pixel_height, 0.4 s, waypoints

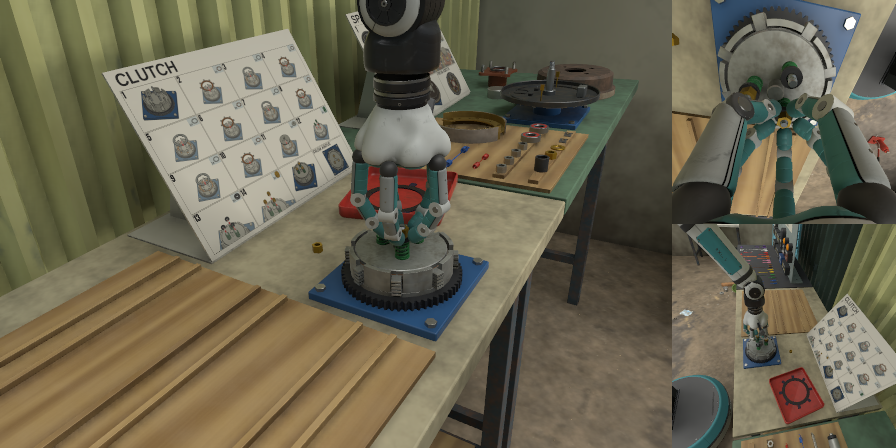R 61 299 570, 0 100 0, 22 0 -98, 21, tips 0 -19 147, 17 -6 146, 11 15 146, -10 15 147, -17 -5 146. Camera 398, -3 45 89, 100 6 0

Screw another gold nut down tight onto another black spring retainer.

R401225099500517500489t500505500i494502500m498497500r504494500l506501500
